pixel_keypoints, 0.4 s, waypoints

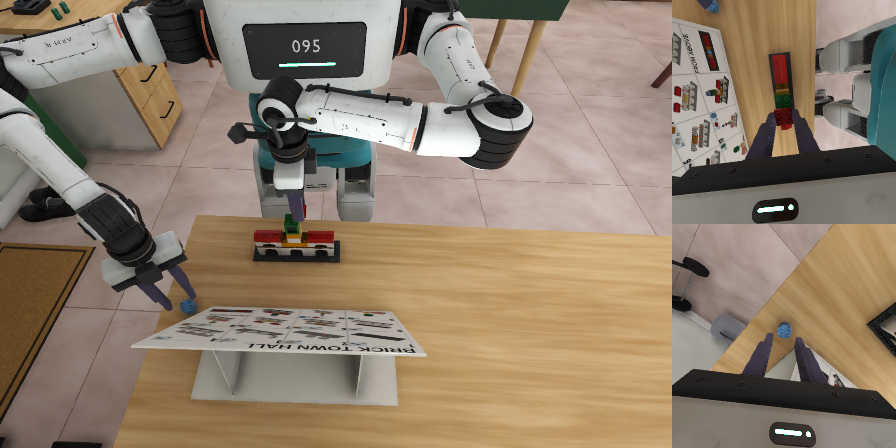R -344 161 701, 7 66 75, 85 -43 30, 41. L -80 -33 687, 0 56 83, -2 -83 56, 31. Base. Camera 741, 1 -56 -83

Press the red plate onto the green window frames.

R316562500329619500357598500 L447426526454477509453488534 B500500500
